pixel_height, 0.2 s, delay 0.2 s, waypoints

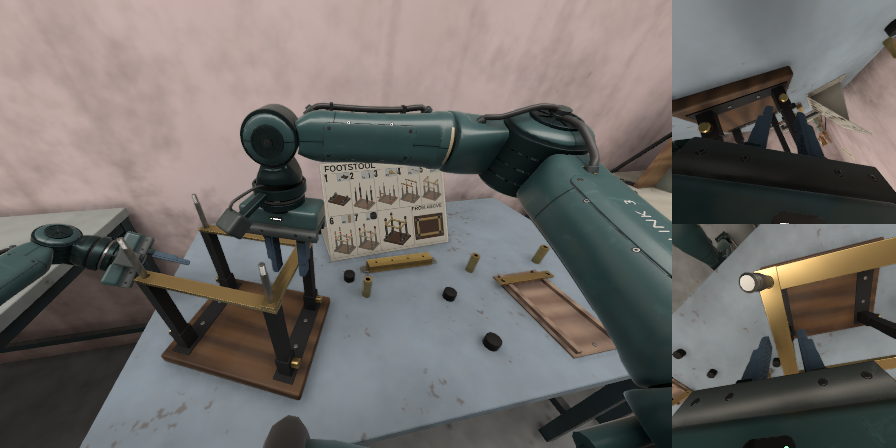R -77 271 278, -1 100 -1, -98 -1 21, 36. L -371 395 386, 79 57 22, 19 -57 80, 31. Base. Head -10 34. Camera 501, 0 56 83, 100 0 0

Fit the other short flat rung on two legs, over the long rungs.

R302249258499501500498 L180270105500500501500 B500500500 E501500
